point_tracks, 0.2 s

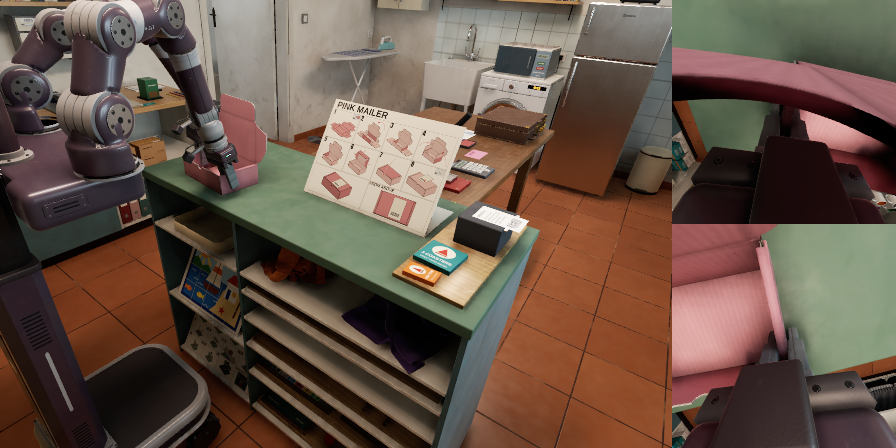R -319 -126 1232, 18 77 61, 73 31 -61, 14. L -454 -218 1373, -9 83 55, 73 43 -53, 15. Base. Camera 551, 4 -87 -50
0: (216.7, 147.0, 1.159)
1: (227.5, 180.4, 1.243)
2: (233.9, 183.2, 1.222)
10: (198.5, 125.1, 1.307)
11: (204.7, 160.8, 1.364)
12: (199.1, 157.3, 1.382)
base: (0.000, 0.000, 0.000)

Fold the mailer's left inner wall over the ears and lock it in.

0: (216.8, 147.3, 1.160)
1: (228.1, 181.0, 1.242)
2: (233.8, 183.4, 1.223)
10: (199.0, 125.5, 1.307)
11: (204.0, 160.7, 1.366)
12: (199.5, 157.8, 1.381)
